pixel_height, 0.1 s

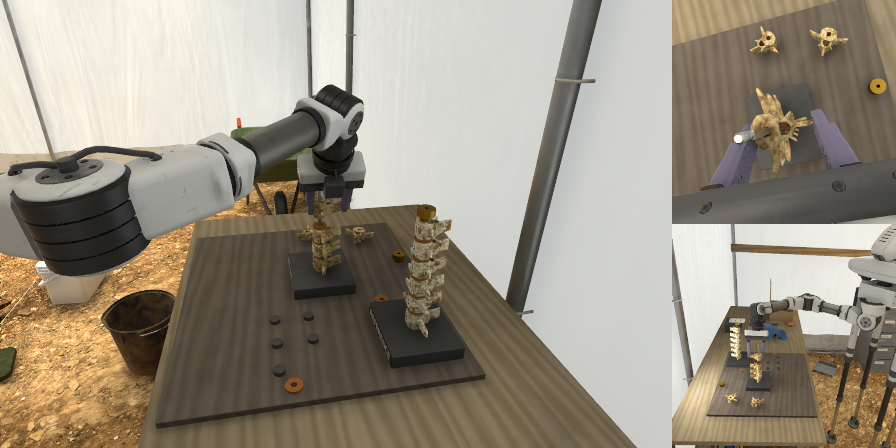R -15 326 729, -7 88 47, 98 -1 17, 54. Base. Camera 502, 0 45 89, 100 0 0

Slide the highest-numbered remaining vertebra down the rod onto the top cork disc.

R327212160500500500490 B500500500
